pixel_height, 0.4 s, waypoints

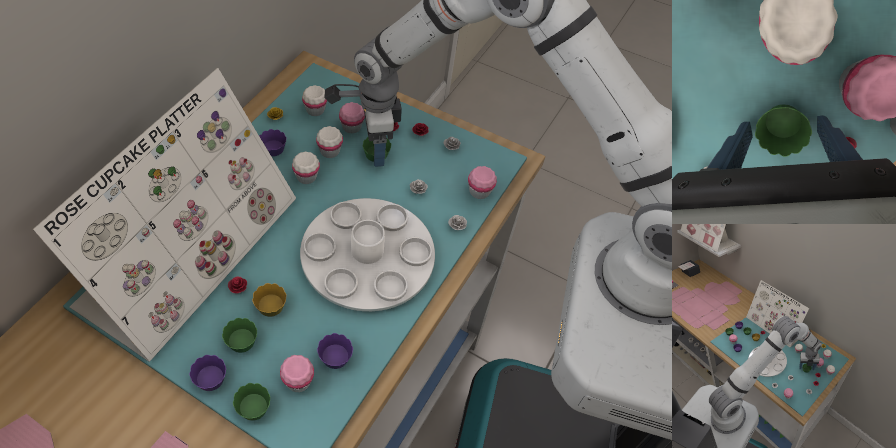R 71 1061 996, 2 100 0, -9 0 100, 73. Camera 1096, -1 80 60, 100 1 0

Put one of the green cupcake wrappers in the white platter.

R376145035500500500481
